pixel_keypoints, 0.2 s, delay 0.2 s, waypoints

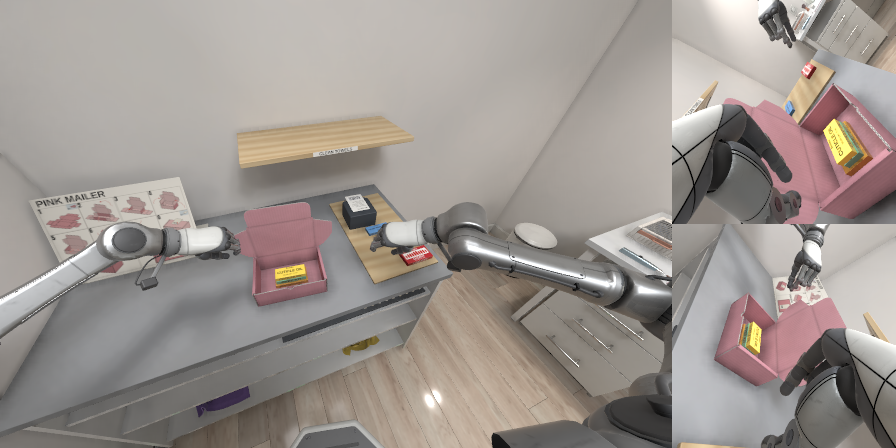R 139 77 651, -17 41 90, -98 -20 -10, 29, tips 13 18 134, 16 80 136, 7 47 80, -11 43 71. L -301 85 641, 7 36 93, -93 36 -7, 3, tips 16 -36 132, 17 -64 133, 6 -47 79, -11 -43 70. Base. Head -7 42. Camera 682, 0 -74 -68

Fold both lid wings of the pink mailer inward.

R560517519547533522535532517t501507500i500493500m500500500r500501500 L365530504388544510398539508t499503501i499496501m500500501r500500500 B500500500 E501500
